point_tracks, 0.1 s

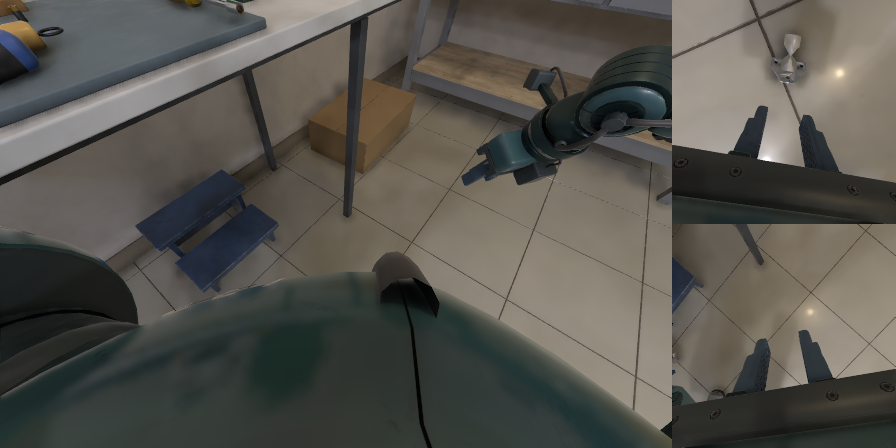R 260 -87 439, -11 19 98, 96 -22 15, 34. L -398 428 736, -6 37 93, 96 -24 15, 37. Base. Head 12 55. Camera 923, 0 -57 -82
0: (541.0, 140.4, 0.322)
1: (465.7, 177.8, 0.435)
2: (491.7, 172.1, 0.443)
10: (182.7, 372.2, 0.624)
11: (213.3, 361.2, 0.740)
12: (193.6, 367.4, 0.731)
base: (0.000, 0.000, 0.000)
head: (0.210, 0.961)

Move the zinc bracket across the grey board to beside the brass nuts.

10: (182.7, 372.2, 0.625)
11: (213.3, 361.2, 0.740)
12: (193.6, 367.3, 0.731)
base: (0.005, 0.012, 0.000)
head: (0.210, 0.960)
